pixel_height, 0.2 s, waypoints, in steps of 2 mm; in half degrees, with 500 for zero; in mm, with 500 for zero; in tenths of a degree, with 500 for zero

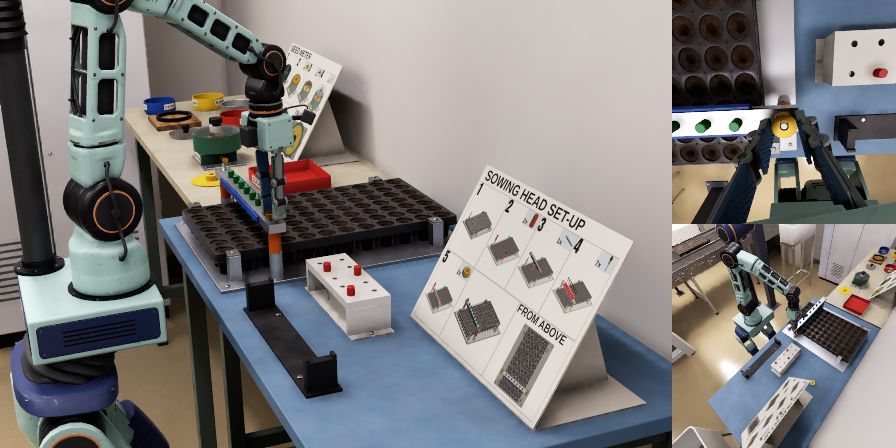R -143 622 1854, 1 100 0, 54 0 -84, 30. Base. Camera 1656, -1 34 94, 100 4 0

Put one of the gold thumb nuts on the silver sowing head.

R272206516501553501470 B500500500
